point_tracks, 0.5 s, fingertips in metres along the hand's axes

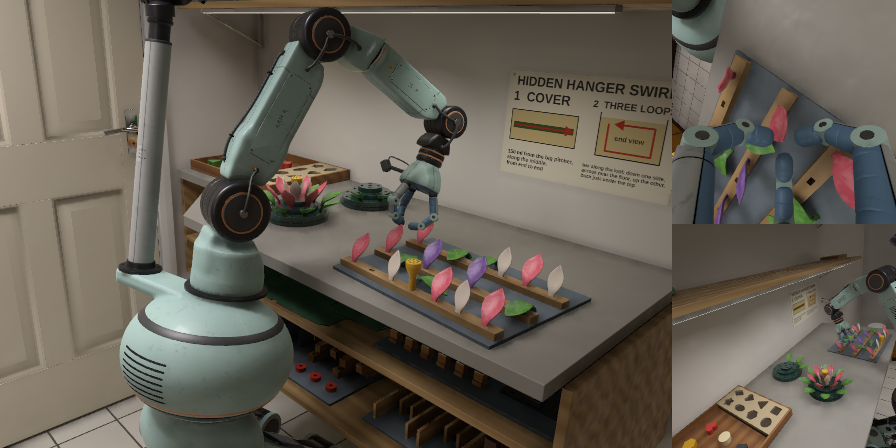R 148 5 1328, -38 92 1, 69 28 66, 24, tips 0 -20 133, 17 10 132, -17 10 132. Base. Camera 499, 2 -95 -32
0: (421.8, 175.4, 1.328)
1: (395.2, 222.3, 1.314)
2: (407.3, 227.8, 1.343)
3 thumb: (0.000, -0.020, 0.133)
4 index: (0.017, 0.010, 0.132)
5 middle: (-0.017, 0.010, 0.132)
base: (0.000, 0.000, 0.000)

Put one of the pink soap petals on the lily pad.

0: (416.8, 183.9, 1.325)
1: (390.1, 231.0, 1.311)
2: (402.4, 236.3, 1.340)
4 index: (0.018, 0.010, 0.132)
